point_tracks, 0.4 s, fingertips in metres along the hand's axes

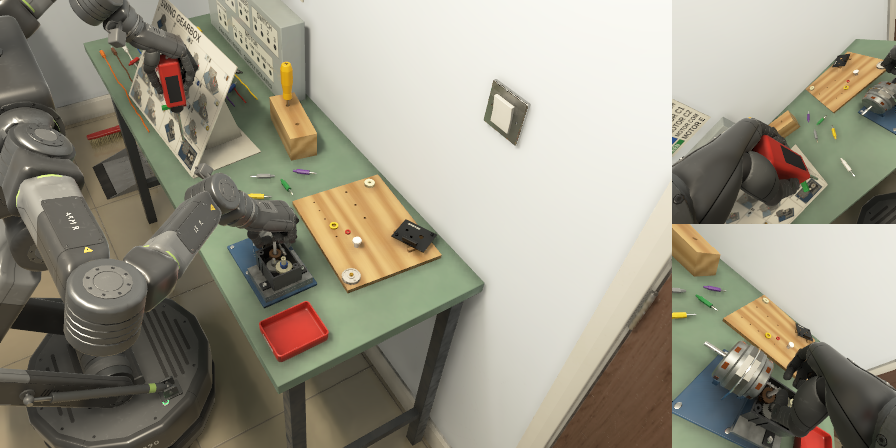R -120 34 1199, 4 66 75, 86 -40 31, 7, tips 17 31 106, 18 63 108, 6 44 74, -10 40 66, -22 39 59. L -339 -289 1244, -3 69 73, -93 24 -26, 36, tips 15 -19 124, 21 -70 125, 4 -70 125, -13 -67 121, -27 -67 109. Base. Camera 992, 3 -69 -72
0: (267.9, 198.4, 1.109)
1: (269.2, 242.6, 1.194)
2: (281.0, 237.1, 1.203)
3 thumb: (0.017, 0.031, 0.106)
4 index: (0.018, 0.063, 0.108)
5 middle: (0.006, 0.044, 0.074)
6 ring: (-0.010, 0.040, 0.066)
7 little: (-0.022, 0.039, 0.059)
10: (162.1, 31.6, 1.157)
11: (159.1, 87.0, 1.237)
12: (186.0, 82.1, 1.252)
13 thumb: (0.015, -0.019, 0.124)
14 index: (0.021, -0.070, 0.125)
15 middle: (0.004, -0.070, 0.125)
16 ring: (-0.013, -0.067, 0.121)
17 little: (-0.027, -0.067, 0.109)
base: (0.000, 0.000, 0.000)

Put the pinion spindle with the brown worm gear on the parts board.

0: (268.2, 203.3, 1.118)
1: (269.4, 246.8, 1.203)
2: (281.2, 241.4, 1.211)
3 thumb: (0.018, 0.032, 0.106)
4 index: (0.018, 0.062, 0.108)
6 ring: (-0.010, 0.040, 0.065)
7 little: (-0.021, 0.039, 0.059)
10: (161.9, 31.2, 1.156)
11: (162.7, 85.9, 1.238)
12: (182.3, 82.4, 1.249)
13 thumb: (0.016, -0.057, 0.111)
14 index: (0.020, -0.049, 0.118)
15 middle: (0.004, -0.057, 0.120)
16 ring: (-0.012, -0.062, 0.120)
